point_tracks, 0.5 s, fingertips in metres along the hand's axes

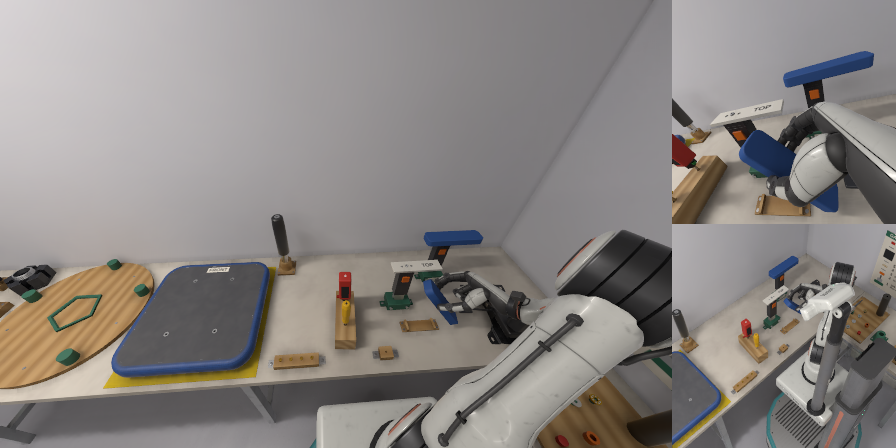R 358 249 770, -78 42 47, 14 -61 78, 52, tips 22 29 176, 33 102 178, 9 102 178, -15 60 80, -31 59 72. Base. Camera 1566, 0 -79 -62
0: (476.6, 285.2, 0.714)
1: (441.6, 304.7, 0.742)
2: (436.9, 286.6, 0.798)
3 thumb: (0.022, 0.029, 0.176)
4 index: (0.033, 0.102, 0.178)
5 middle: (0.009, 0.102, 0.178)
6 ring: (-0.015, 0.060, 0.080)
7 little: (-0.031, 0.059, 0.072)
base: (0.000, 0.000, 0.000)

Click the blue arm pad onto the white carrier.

0: (487.1, 280.1, 0.639)
1: (450.9, 303.5, 0.682)
2: (446.7, 288.0, 0.727)
3 thumb: (0.025, 0.063, 0.167)
4 index: (0.032, 0.084, 0.174)
5 middle: (0.008, 0.085, 0.172)
6 ring: (-0.015, 0.061, 0.079)
7 little: (-0.030, 0.059, 0.072)
